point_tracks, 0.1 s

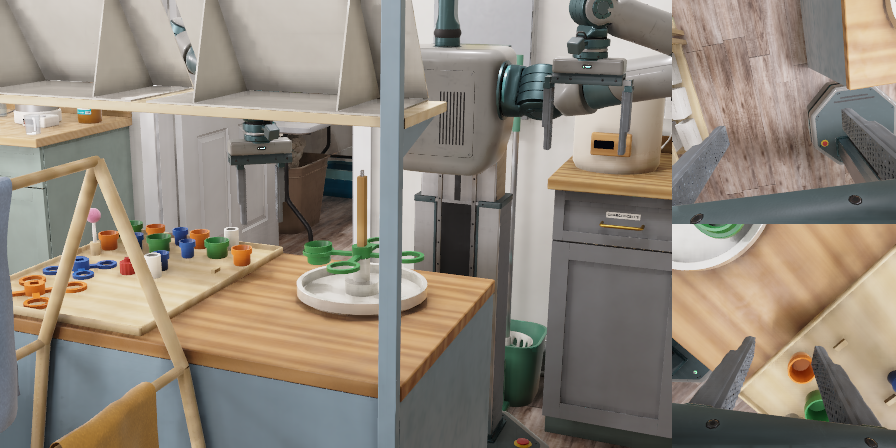R -158 -15 1981, 1 97 25, -97 6 -23, 65. L 475 -150 1784, 0 97 26, -91 -11 40, 128. Base. Camera 618, 0 -97 -26
0: (259.1, 160.3, 1.951)
1: (280.2, 214.8, 1.990)
2: (240.8, 217.2, 1.971)
10: (587.3, 81.5, 1.753)
11: (544.4, 141.9, 1.814)
12: (623.1, 147.4, 1.754)
base: (0.000, 0.000, 0.000)

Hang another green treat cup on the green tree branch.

0: (237.7, 166.0, 2.002)
1: (258.6, 218.9, 2.042)
2: (219.9, 221.3, 2.023)
10: (587.1, 81.3, 1.753)
11: (544.3, 141.8, 1.814)
12: (623.0, 147.1, 1.754)
